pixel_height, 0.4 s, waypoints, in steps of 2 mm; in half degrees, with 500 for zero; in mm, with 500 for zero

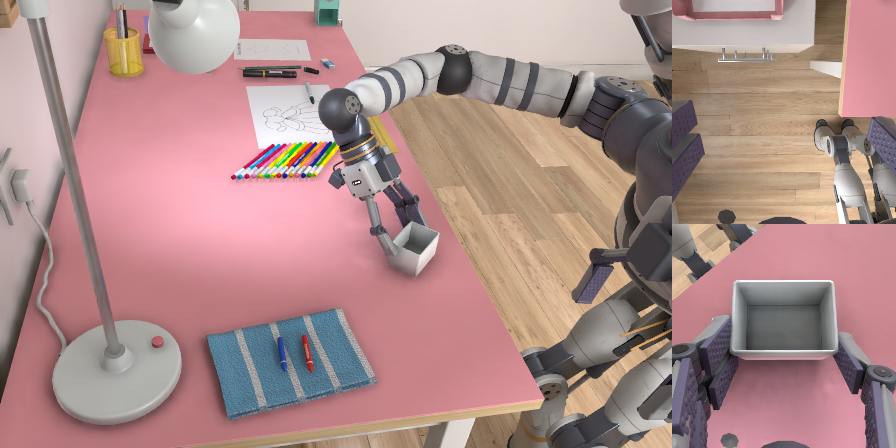R 157 620 770, 51 79 -34, -55 0 -83, 74. L 287 405 351, -17 98 -3, -19 0 98, 120. Camera 1413, 5 62 79, 100 -8 0

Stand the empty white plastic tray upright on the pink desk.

R401234395500500500521 L616351504
